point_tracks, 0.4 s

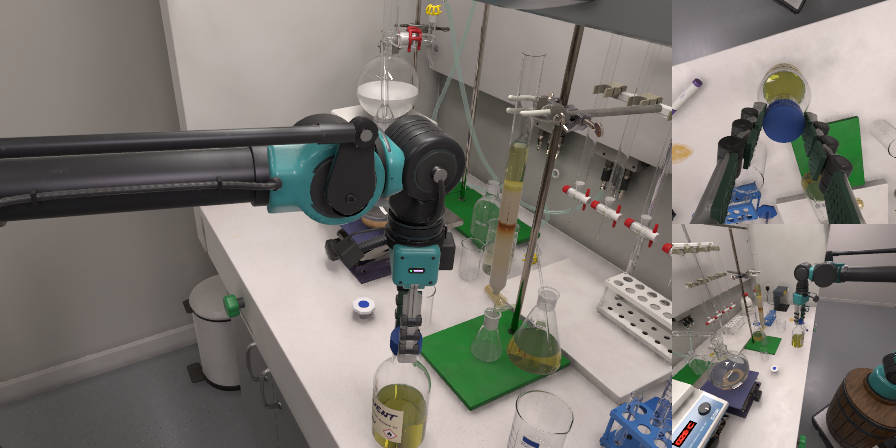R 92 146 721, 0 85 52, 2 -52 85, 39. Camera 696, -1 -85 -53
0: (411.0, 259.5, 0.658)
1: (406.9, 350.6, 0.695)
2: (402.9, 319.1, 0.746)

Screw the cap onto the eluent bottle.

0: (410.6, 263.4, 0.661)
1: (406.1, 351.2, 0.703)
2: (402.8, 324.8, 0.745)
